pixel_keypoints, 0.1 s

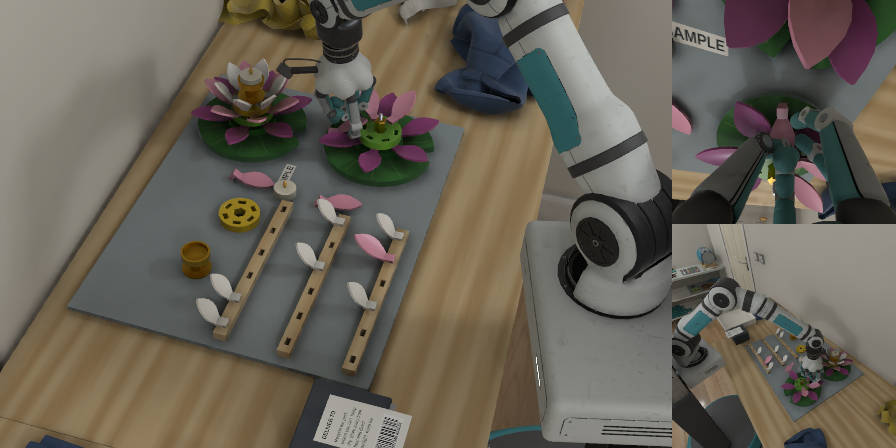R 20 -179 1856, 7 69 72, 83 -45 34, 22, tips 0 15 127, 25 -8 146, 14 17 146, 13 -16 93, -26 -7 144. Base. Camera 1246, 3 -71 -71

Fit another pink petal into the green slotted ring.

R505266500498356500521339501t500502497i500500500m510501500r499499500l502500500 B500500500
